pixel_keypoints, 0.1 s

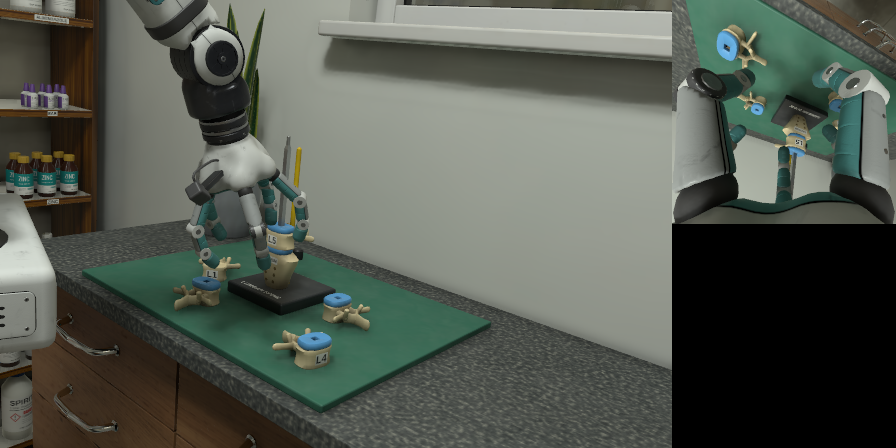R -114 20 855, 15 87 46, -33 -40 86, 109, tips 0 -63 146, 59 -19 146, 37 50 147, -37 50 147, -59 -19 147. Base. Camera 391, 10 -96 -24

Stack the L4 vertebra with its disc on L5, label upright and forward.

R402404479417566473428493485t500500500i500500500m500500500r500501500l500500500 B500500500
